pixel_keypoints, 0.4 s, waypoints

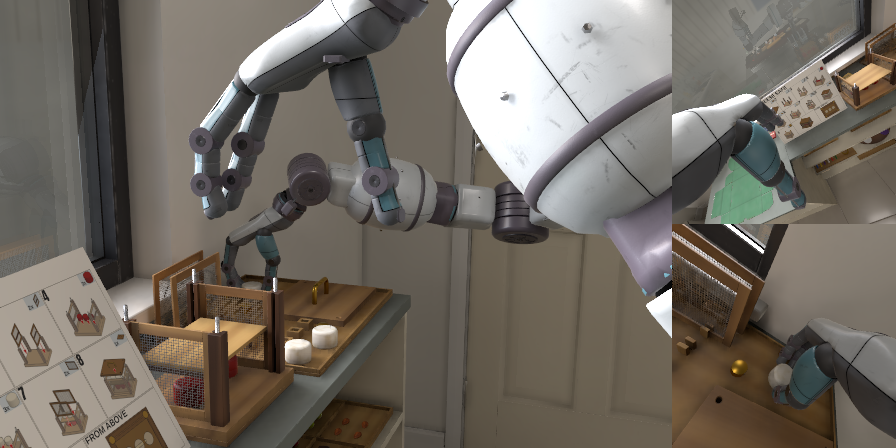R -171 124 1695, -1 97 23, -95 -8 31, 37, tips 21 27 153, 34 84 155, 9 85 155. L -26 -21 678, 0 98 22, 94 7 -32, 119, tips 21 14 152, 30 -130 154, 6 -130 154. Base. Camera 543, 0 -97 -23

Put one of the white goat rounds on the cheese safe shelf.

R414492498425579499406576496t500504500i500498500m500499499 L466235500 B500500500
